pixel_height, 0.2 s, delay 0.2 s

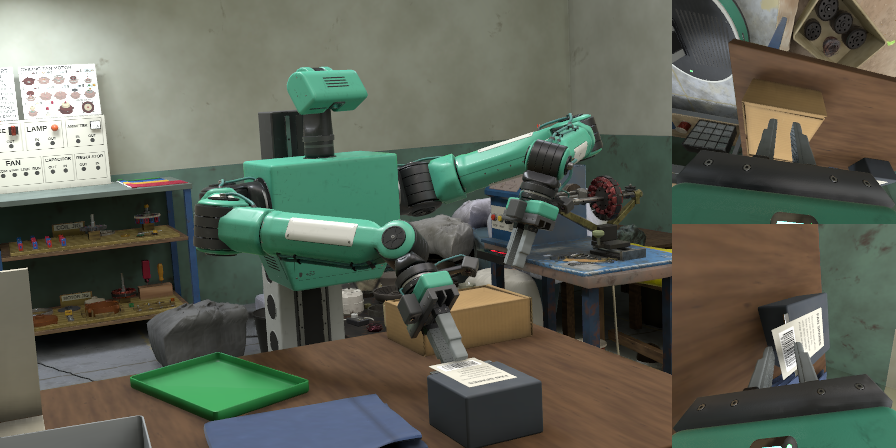R 149 391 1262, 28 71 -65, 27 -70 -66, 28. L 330 339 1711, -38 91 -17, 40 0 -92, 20. Base. Camera 472, -1 14 99, 100 6 0

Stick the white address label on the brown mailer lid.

R455348098500500500500 L514259133 B500500500
